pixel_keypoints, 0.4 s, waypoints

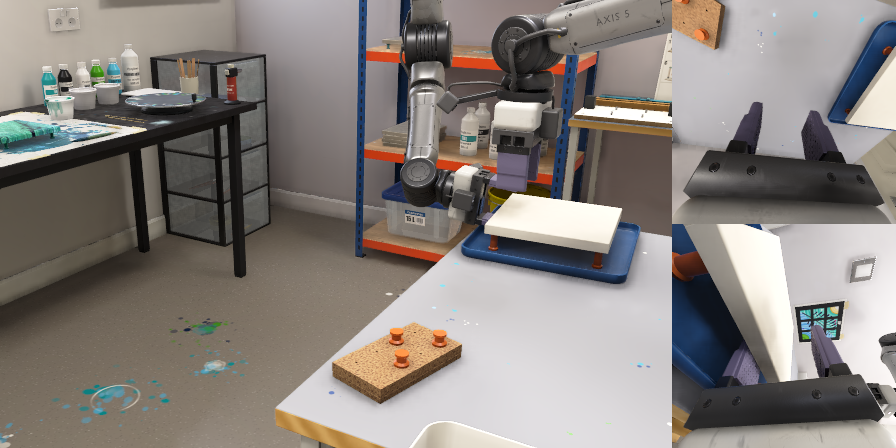R 316 -36 1280, 89 25 -39, 10 -92 -38, 62. L 245 -65 944, 0 94 33, 47 -29 83, 50. Base. Camera 462, 0 -94 -34

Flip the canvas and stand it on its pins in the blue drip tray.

R587433511643484511651422511 L687293500686418500672436500 B500500500
